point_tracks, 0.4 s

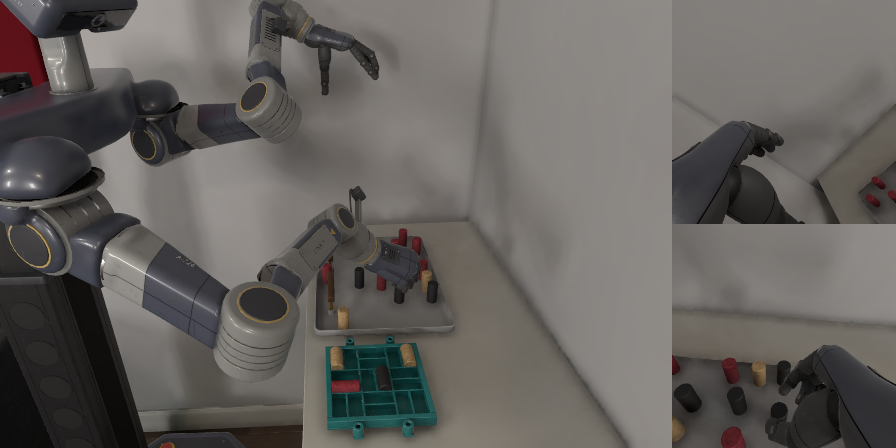R 134 110 977, 13 52 84, 98 8 -20, 16, tips 15 25 125, 15 69 125, 6 44 74, -10 40 66, -21 39 59. L 30 -319 1041, 33 80 50, -94 24 24, 96, tips 15 12 123, 21 -106 124, 4 -106 125, -13 -107 122, -28 -104 102. Base. Camera 1471, -2 -89 -45
0: (397.5, 247.9, 0.876)
1: (389.8, 274.1, 0.981)
2: (407.0, 275.8, 0.974)
3: (0.015, 0.025, 0.125)
4: (0.015, 0.069, 0.125)
5: (0.006, 0.044, 0.074)
6: (-0.010, 0.040, 0.066)
7: (-0.021, 0.039, 0.059)
10: (330.6, 27.0, 0.981)
11: (324.3, 89.0, 1.055)
12: (373.2, 72.9, 1.027)
13: (0.015, 0.012, 0.123)
14: (0.021, -0.106, 0.124)
15: (0.004, -0.106, 0.125)
16: (-0.013, -0.107, 0.122)
17: (-0.028, -0.104, 0.102)
base: (0.000, 0.000, 0.000)

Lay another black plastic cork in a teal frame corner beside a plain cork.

0: (398.0, 256.3, 0.882)
1: (390.4, 281.6, 0.986)
2: (407.4, 283.3, 0.979)
5: (0.006, 0.043, 0.074)
6: (-0.010, 0.040, 0.065)
10: (330.6, 27.0, 0.980)
11: (324.2, 89.0, 1.055)
12: (373.2, 72.9, 1.027)
